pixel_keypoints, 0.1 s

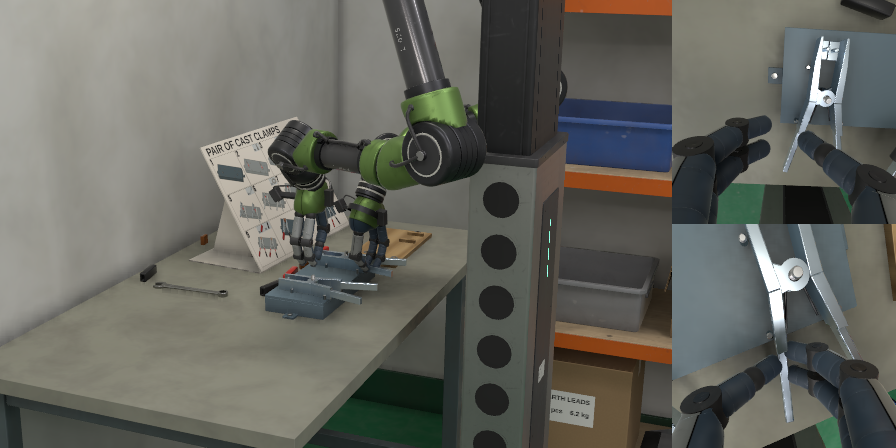R 68 83 2196, 4 90 44, 61 -37 70, 1, tips 0 -10 143, 12 8 146, -12 8 146. L -45 59 2024, 0 96 28, 42 -26 87, 22, tips 0 21 146, 12 -19 147, -12 -19 146. Base. Camera 1549, 0 -96 -28

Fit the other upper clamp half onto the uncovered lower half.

R530481500529561501533557499t500531480i500472483m500474484 L475454500t500500500i500500499m500499500 B500500500
